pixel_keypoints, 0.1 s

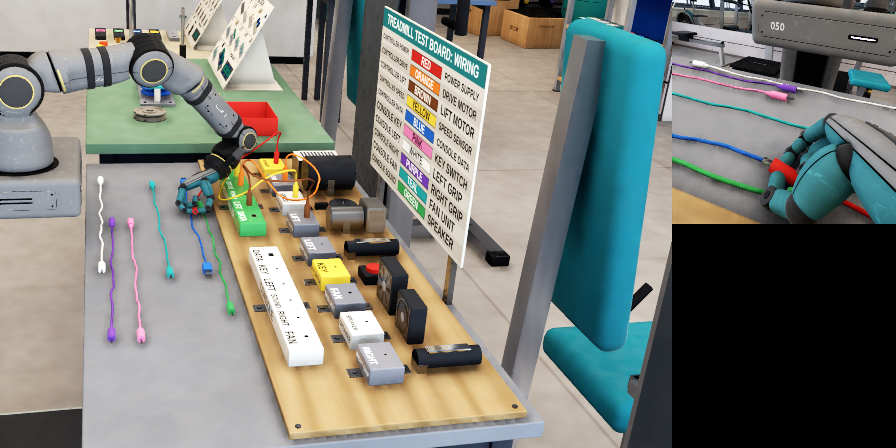R -311 -18 1928, 6 97 -25, -98 1 -19, 1, tips 16 28 90, 16 47 91, 5 37 56. Base. Camera 1542, 7 -92 -38

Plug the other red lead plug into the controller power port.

R358407500361484499355484500t501521487i504481486m500500498 B500500500
